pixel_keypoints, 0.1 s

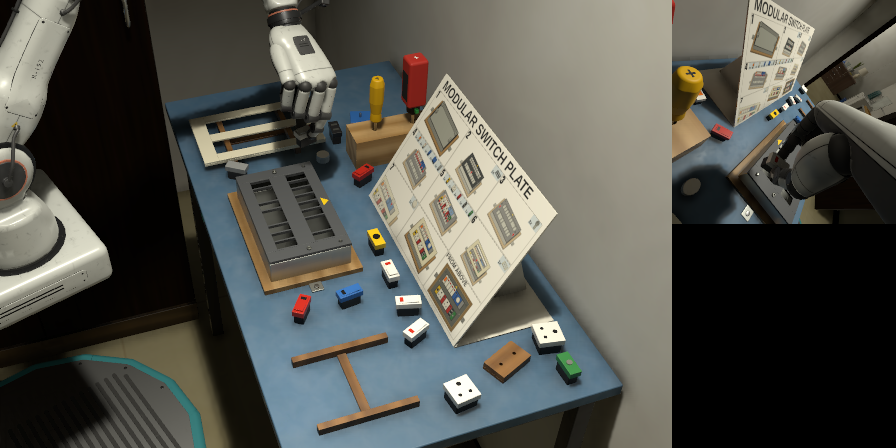R -58 -192 1693, -13 82 56, 56 53 -64, 4, tips 21 49 176, 23 85 178, 9 64 89, -15 61 80, -31 59 73. Base. Camera 1155, -1 -74 -67

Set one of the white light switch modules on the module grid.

R472303486461382487465389488t503523492i503477492m500500500r500500500l501500500 B500500500
